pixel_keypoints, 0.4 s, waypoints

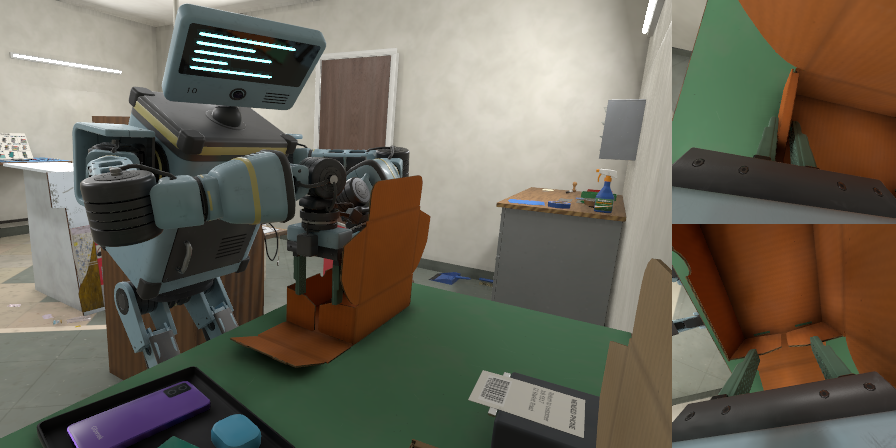R -32 124 775, -2 98 19, 83 12 -55, 72. L 108 128 960, 36 93 -11, -57 13 -81, 17. Base. Camera 358, 4 -98 -20

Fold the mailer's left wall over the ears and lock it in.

R482510504461597506503614502 L525513492539592484551582501 B500500500
